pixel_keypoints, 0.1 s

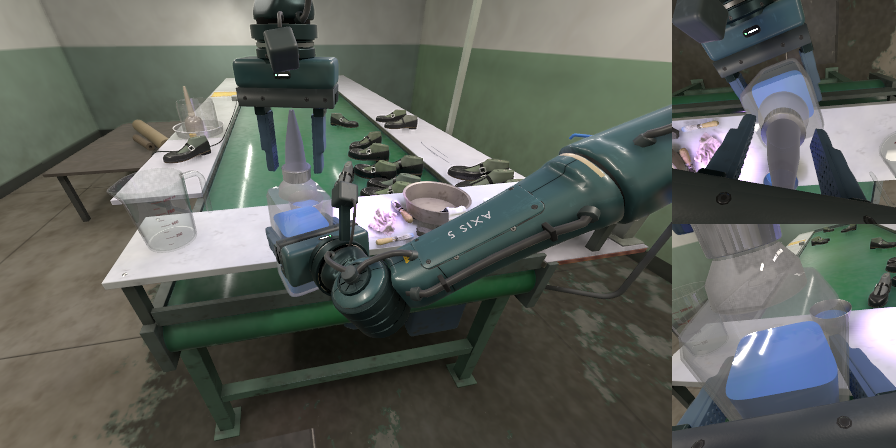R -58 6 452, -44 -31 84, 89 -25 38, 82. L -55 -84 383, 0 83 56, -99 -7 10, 52. Camera 375, 0 -83 -56

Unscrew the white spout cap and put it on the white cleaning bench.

R495551497434516500490492495 L450253497
